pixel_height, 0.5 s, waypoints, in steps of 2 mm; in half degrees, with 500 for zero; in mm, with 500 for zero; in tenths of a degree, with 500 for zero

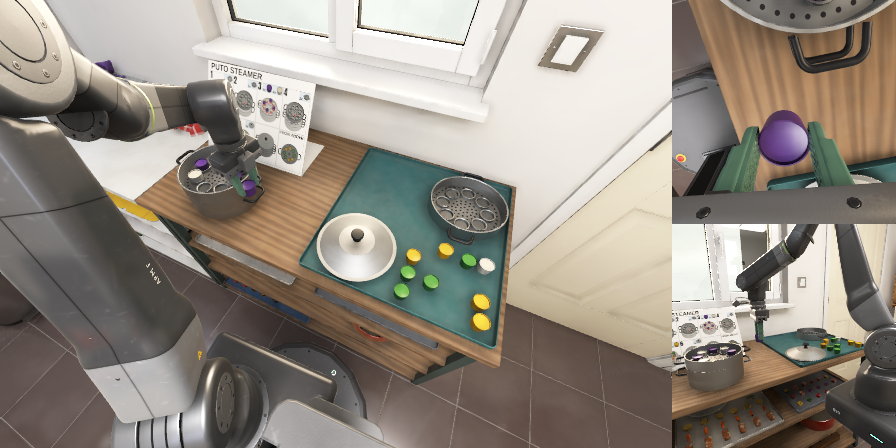R -230 492 486, 0 100 -1, 55 0 83, 38. Base. Camera 1446, 0 81 59, 100 0 0

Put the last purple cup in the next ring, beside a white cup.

R194168474500487501495 B500500500
